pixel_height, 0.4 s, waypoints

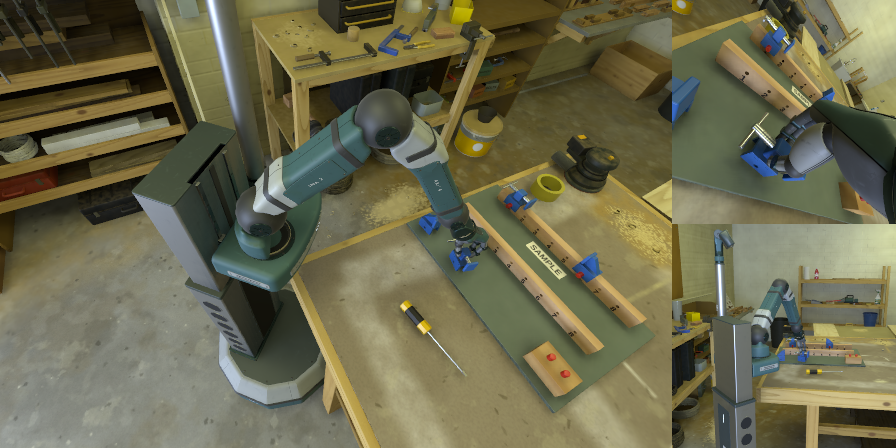R 432 842 515, 2 99 -11, 97 0 22, 21, tips 15 28 124, 20 63 125, 4 64 125. Base. Camera 915, 4 81 58, 100 -5 0

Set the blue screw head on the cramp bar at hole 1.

R469243098500497500485t502526491i500484494m500491497 B500500500
